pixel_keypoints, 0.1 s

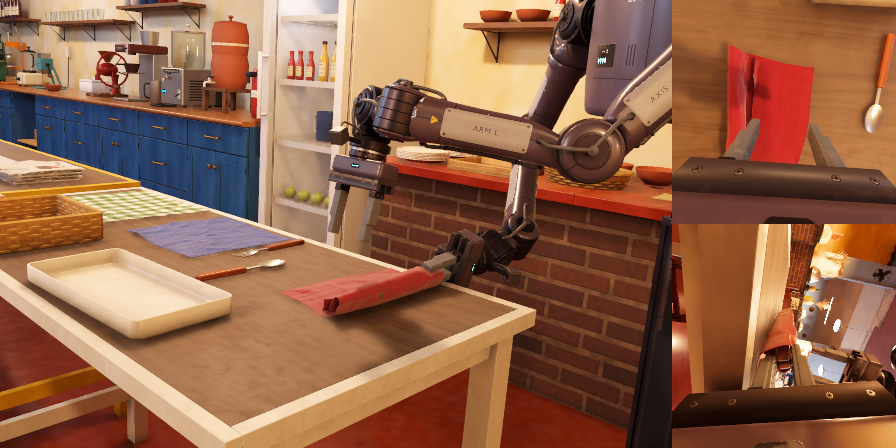R 162 86 1153, -71 16 -69, 22 -88 -43, 18. L 23 11 1101, -24 97 4, -70 -20 68, 61. Base. Camera 362, 5 -97 -22

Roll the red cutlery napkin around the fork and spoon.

R628551501587583499590560504 L529404500 B500500500
